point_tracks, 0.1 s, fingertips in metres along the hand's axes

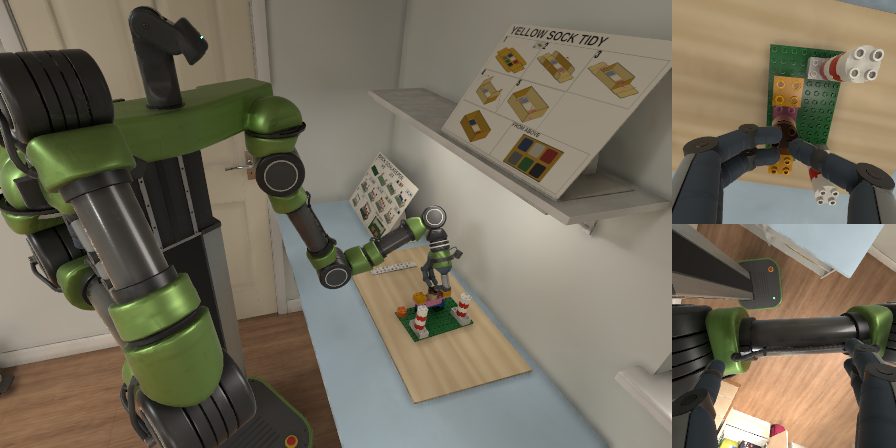R -310 49 481, -2 84 54, 76 36 -54, 126, tips 0 -75 146, 12 74 147, -12 74 147. L 318 207 1179, -2 85 53, 35 51 -79, 7, tips 0 13 129, 12 -11 131, -12 -10 130. Base. Camera 1699, 2 -84 -54
0: (66.9, 177.2, 0.416)
1: (79.6, 238.5, 0.520)
2: (125.6, 284.8, 0.441)
3 thumb: (0.000, -0.075, 0.146)
4 index: (0.012, 0.074, 0.147)
5 middle: (-0.012, 0.074, 0.147)
10: (439.3, 257.2, 1.115)
11: (435.2, 289.2, 1.169)
12: (430.6, 283.9, 1.190)
13 thumb: (0.000, 0.013, 0.129)
14 index: (0.012, -0.011, 0.131)
15 middle: (-0.012, -0.010, 0.130)
base: (0.000, 0.000, 0.000)

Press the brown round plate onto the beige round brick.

0: (66.7, 177.0, 0.416)
1: (79.6, 238.4, 0.520)
2: (125.5, 284.5, 0.441)
10: (438.7, 259.1, 1.120)
11: (434.2, 290.3, 1.176)
12: (430.7, 286.3, 1.192)
13 thumb: (0.000, 0.009, 0.129)
14 index: (0.012, -0.006, 0.131)
15 middle: (-0.012, -0.005, 0.130)
